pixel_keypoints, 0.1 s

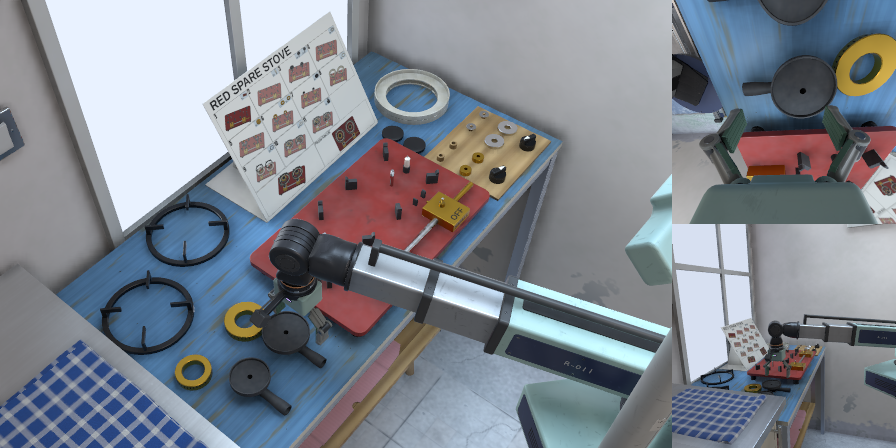R -67 188 1389, 0 66 75, -76 -48 43, 95. Base. Camera 1241, 0 -66 -75

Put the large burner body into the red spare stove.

R450588503477669503431622502 B500500500
